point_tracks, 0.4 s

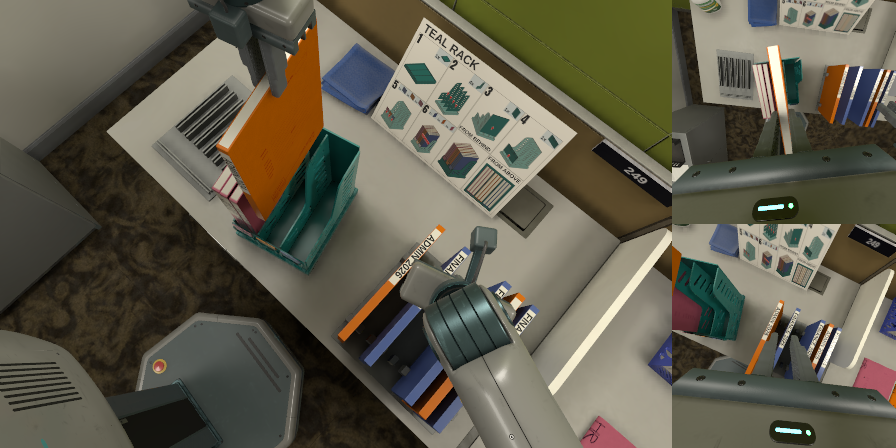R 168 84 700, 16 -7 99, 90 43 -11, 24. L -87 -187 597, 1 28 96, 88 46 -14, 18. Camera 1139, 0 -27 -96
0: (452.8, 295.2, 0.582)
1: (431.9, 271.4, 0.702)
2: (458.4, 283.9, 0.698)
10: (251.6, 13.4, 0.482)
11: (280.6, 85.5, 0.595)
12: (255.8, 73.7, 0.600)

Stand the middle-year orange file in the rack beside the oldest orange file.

0: (500.7, 299.8, 0.651)
1: (466.2, 296.2, 0.771)
2: (488.8, 311.2, 0.764)
10: (236.5, 18.9, 0.496)
11: (262.1, 84.7, 0.610)
12: (249.5, 78.2, 0.613)
